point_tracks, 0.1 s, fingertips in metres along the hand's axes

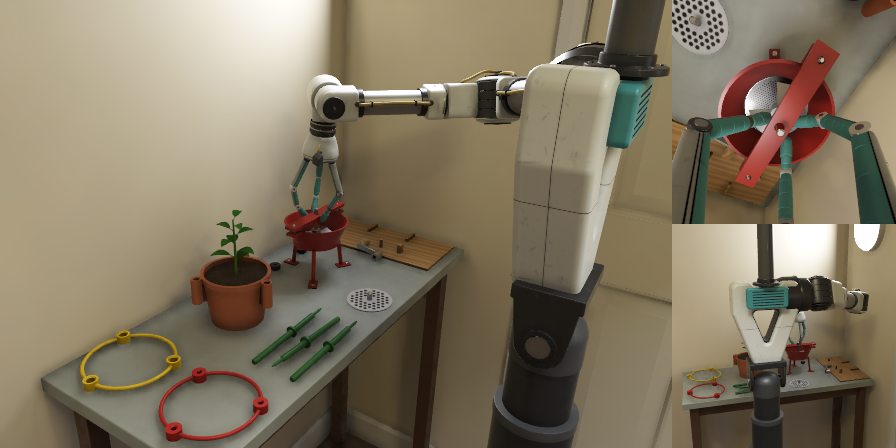R -53 -24 1409, -11 89 45, -83 -33 45, 29, tips 0 -24 200, 15 12 198, -15 12 198. Base. Camera 1488, 2 -92 -38
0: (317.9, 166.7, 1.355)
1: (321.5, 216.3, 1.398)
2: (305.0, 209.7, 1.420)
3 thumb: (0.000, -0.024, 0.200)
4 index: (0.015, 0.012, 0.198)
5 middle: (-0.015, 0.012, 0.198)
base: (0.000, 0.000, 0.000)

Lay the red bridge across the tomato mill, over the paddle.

0: (318.0, 170.2, 1.358)
1: (319.1, 218.7, 1.405)
2: (307.4, 214.0, 1.420)
3 thumb: (0.000, -0.015, 0.197)
4 index: (0.010, 0.006, 0.197)
5 middle: (-0.010, 0.006, 0.197)
